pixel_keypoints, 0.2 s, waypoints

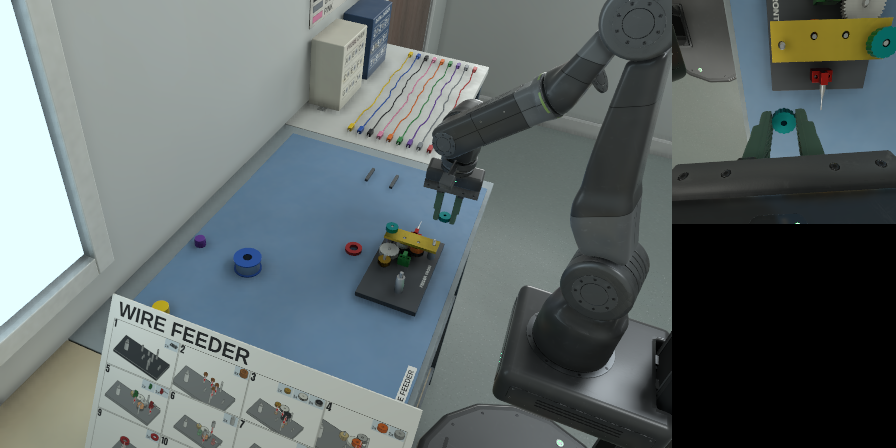R 231 -18 1221, -7 76 65, -94 -27 21, 24. Base. Camera 1688, 7 -76 -64

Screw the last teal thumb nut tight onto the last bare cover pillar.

R618417484614488489598487480 B500500500
